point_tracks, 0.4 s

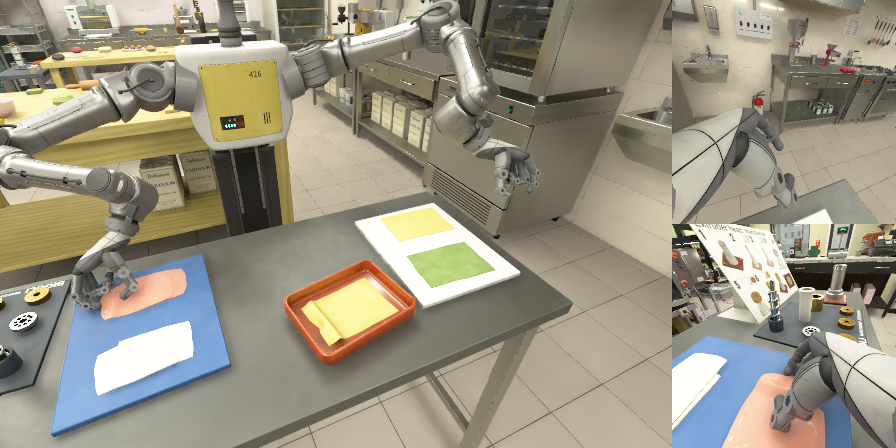R -463 164 707, 33 94 6, -87 33 -37, 19, tips 16 26 122, 18 76 124, 6 47 81, -11 43 71. L 426 -69 791, 23 97 -7, -94 20 -28, 24, tips 15 -23 122, 17 -78 123, 7 -47 80, -11 -43 71. Base. Camera 550, -1 -82 -57
0: (89.4, 247.7, 0.700)
1: (121.3, 298.4, 0.714)
2: (100.4, 306.1, 0.699)
3: (0.016, 0.026, 0.122)
4: (0.018, 0.076, 0.124)
5: (0.006, 0.047, 0.081)
6: (-0.011, 0.043, 0.071)
10: (505.9, 143.4, 0.799)
11: (512.0, 194.6, 0.784)
12: (527.0, 191.3, 0.797)
13: (0.015, -0.023, 0.122)
14: (0.017, -0.078, 0.123)
15: (0.007, -0.047, 0.080)
16: (-0.011, -0.043, 0.071)
base: (0.000, 0.000, 0.000)

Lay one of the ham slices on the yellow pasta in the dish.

0: (93.1, 247.2, 0.703)
1: (122.2, 298.7, 0.715)
2: (106.6, 304.5, 0.704)
3: (0.016, 0.033, 0.123)
4: (0.018, 0.068, 0.124)
10: (506.0, 143.3, 0.798)
11: (512.1, 194.6, 0.784)
12: (527.0, 191.3, 0.796)
13: (0.015, -0.023, 0.123)
